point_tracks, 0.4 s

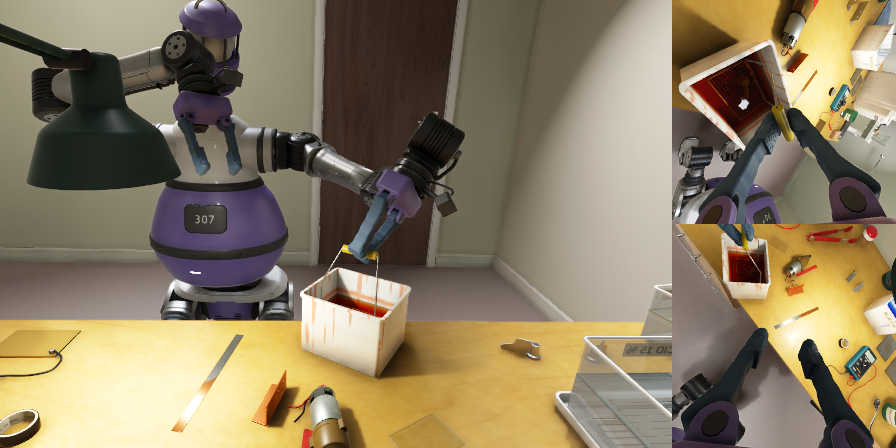R -193 -99 641, 31 93 -22, -73 8 -68, 40. L 40 40 592, -56 82 -11, -37 -37 -85, 10. Camera 386, 4 -95 -31
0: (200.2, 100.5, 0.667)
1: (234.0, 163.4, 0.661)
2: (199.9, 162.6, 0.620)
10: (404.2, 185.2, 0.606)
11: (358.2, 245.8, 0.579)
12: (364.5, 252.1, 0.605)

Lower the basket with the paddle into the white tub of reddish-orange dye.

0: (200.3, 100.4, 0.667)
1: (234.0, 163.3, 0.661)
2: (200.0, 162.6, 0.620)
10: (403.1, 192.1, 0.610)
11: (355.0, 250.1, 0.572)
12: (366.4, 261.1, 0.620)
